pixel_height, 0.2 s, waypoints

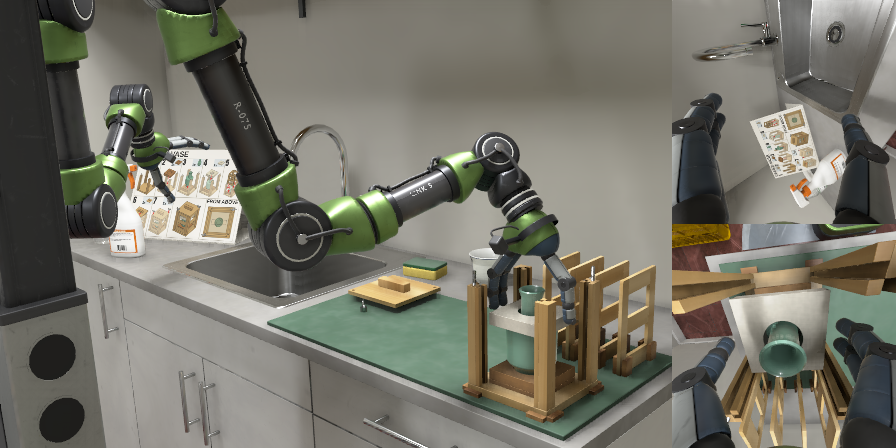R 284 409 1101, 2 100 -2, -66 3 75, 112, tips 0 -65 145, 12 64 146, -12 64 147. L -375 268 1766, 50 54 67, -54 80 -24, 126, tips 0 75 145, 12 -74 147, -12 -74 147. Base. Camera 559, -1 23 97, 100 5 0

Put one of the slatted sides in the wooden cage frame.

R536252235500498500475t500513500i500487500m500487500 L185170291500500500500i500500500m500500500 B500500500
